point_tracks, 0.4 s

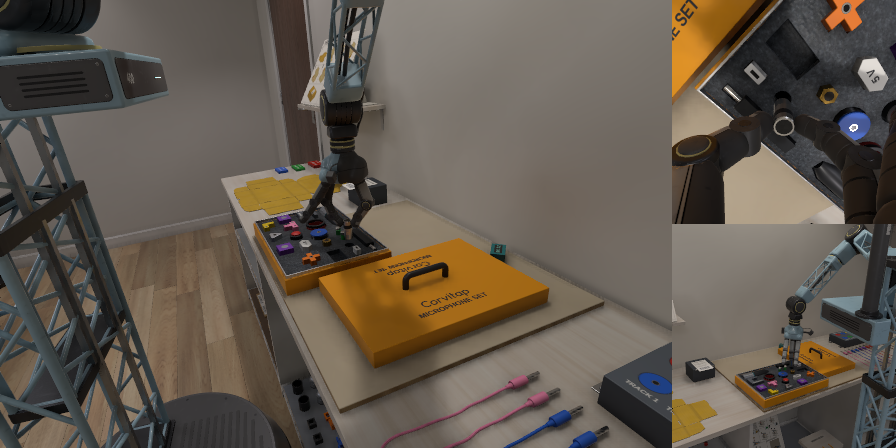R 29 -13 963, 7 92 39, -92 -9 37, 18, tips 0 -22 176, 30 112 168, 0 20 178, -30 119 162. Base. Camera 1242, -9 -92 -39
0: (343.3, 172.5, 0.916)
1: (353.2, 218.4, 0.956)
2: (339.2, 217.1, 0.970)
3: (0.000, -0.022, 0.176)
4: (0.030, 0.112, 0.168)
5: (0.000, 0.020, 0.178)
6: (-0.030, 0.119, 0.162)
base: (0.000, 0.000, 0.000)

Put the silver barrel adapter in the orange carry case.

0: (345.1, 182.4, 0.925)
1: (351.4, 227.3, 0.968)
2: (342.8, 226.3, 0.977)
3: (0.000, -0.020, 0.175)
4: (0.030, 0.117, 0.163)
5: (0.000, 0.017, 0.177)
